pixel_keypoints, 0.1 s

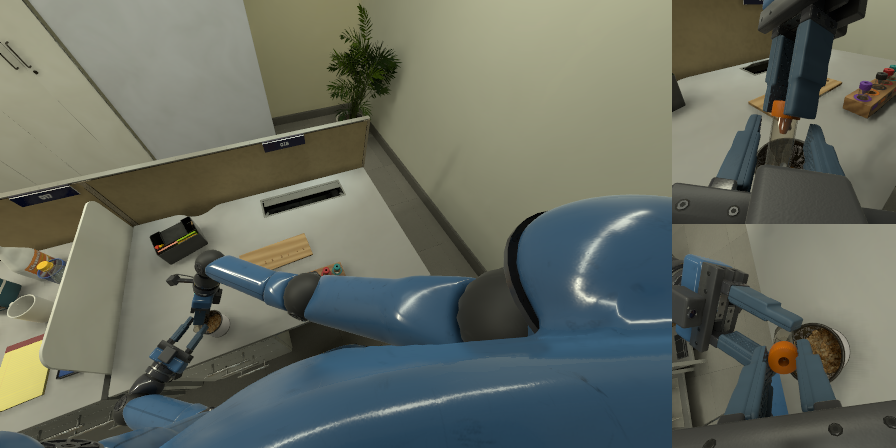R -429 292 731, -38 83 42, -25 -53 81, 26. L -443 322 739, 39 -70 61, 90 44 -7, 42. Base. Camera 922, 0 -56 -83

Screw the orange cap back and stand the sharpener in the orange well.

R371594501363642507366627496 L329710496368658496352644496 B500500500
